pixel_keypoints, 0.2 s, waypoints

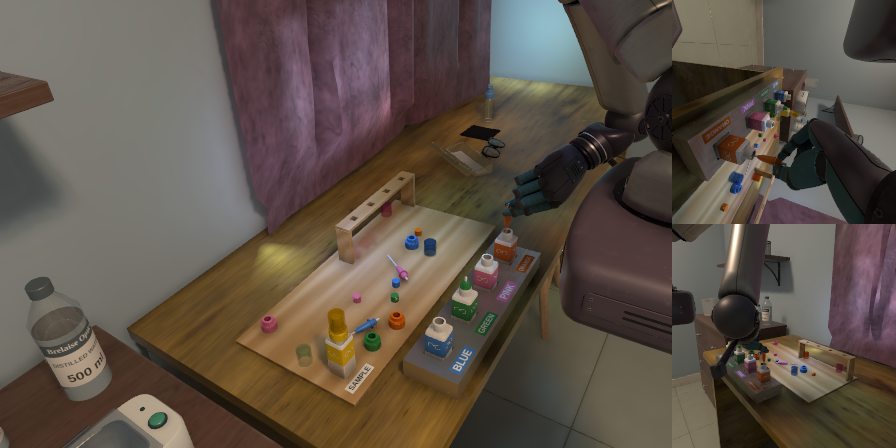R 309 -29 900, -69 36 63, -42 51 -75, 0, tips 16 36 125, 16 58 126, 7 44 67, -10 41 60, -21 40 54. Base. Camera 635, -9 -84 -54

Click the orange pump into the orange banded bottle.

R736461523672497520670503524t501507498i501493497m500500499r500500500l501500500 B499500500
